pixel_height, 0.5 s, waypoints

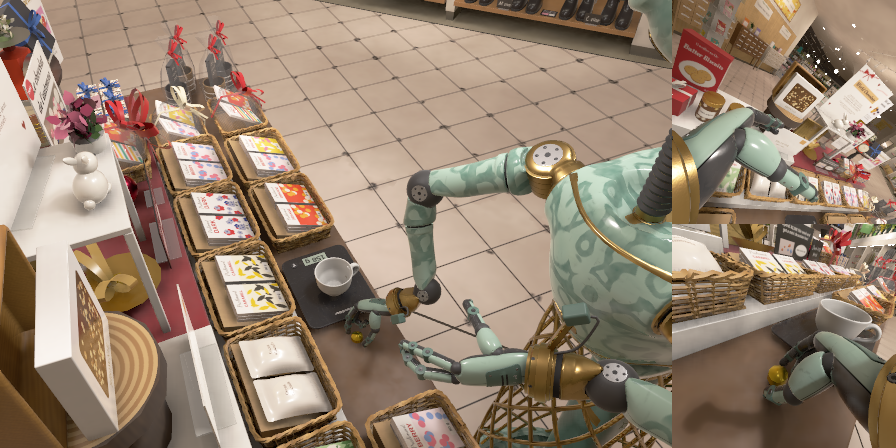R 24 1032 710, -37 85 -38, -72 0 69, 21, tips 13 16 105, 13 63 105, 5 37 62. L 116 583 413, -50 14 85, 84 -17 52, 81, tips 13 10 103, 18 -89 104, 3 -89 105. Camera 1046, -1 70 72, 100 2 0

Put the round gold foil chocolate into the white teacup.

R356335013500500500492t500507500i500495500m500500500 L438326463
